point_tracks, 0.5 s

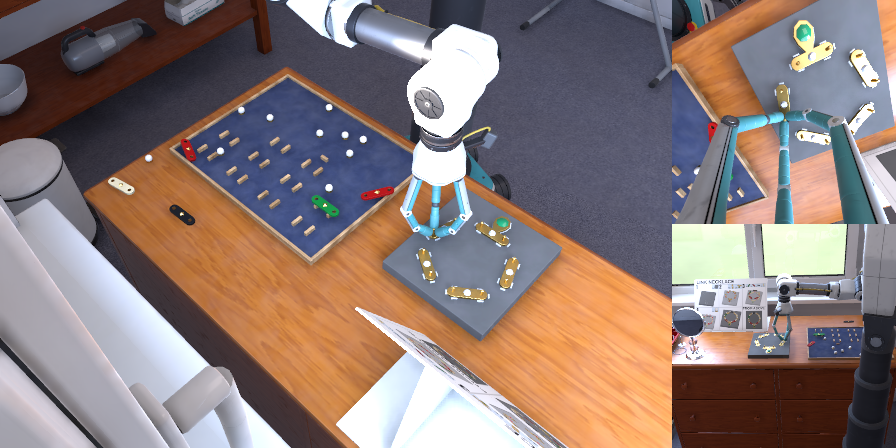R 164 6 1015, 8 63 78, -14 78 -61, 4, tips 0 -7 200, 8 5 199, -8 5 200. Base. Camera 837, -3 -63 -78
0: (436.8, 177.6, 0.922)
1: (433.3, 221.1, 1.022)
2: (432.8, 232.4, 1.007)
3: (0.000, -0.007, 0.200)
4: (0.008, 0.005, 0.199)
5: (-0.008, 0.005, 0.200)
base: (0.000, 0.000, 0.000)

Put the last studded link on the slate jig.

0: (436.9, 177.8, 0.922)
1: (433.5, 218.8, 1.026)
2: (432.6, 235.2, 1.004)
3: (0.000, -0.013, 0.200)
4: (0.013, 0.007, 0.200)
5: (-0.012, 0.007, 0.200)
